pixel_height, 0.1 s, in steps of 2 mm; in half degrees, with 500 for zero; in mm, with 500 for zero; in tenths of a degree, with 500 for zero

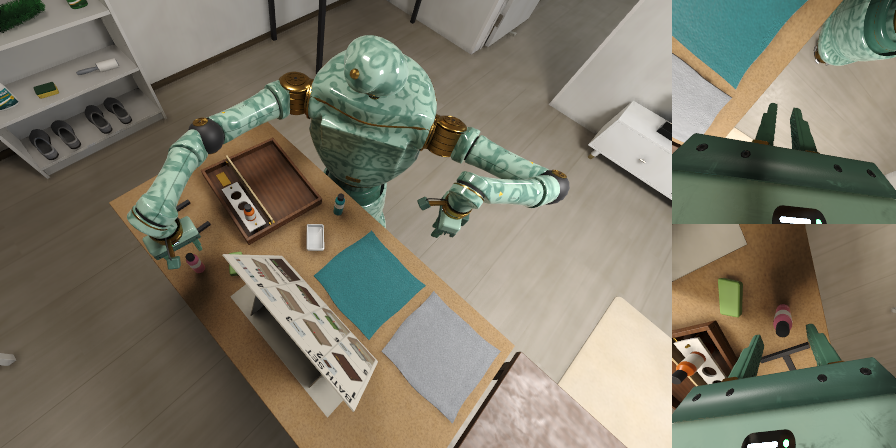R -324 819 319, 0 100 0, -80 0 -59, 60. L 370 786 406, 1 100 0, 28 -1 96, 20. Base. Camera 1745, 9 88 46, 100 -10 0

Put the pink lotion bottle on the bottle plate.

R187254458502500501500 L435229479 B500500500
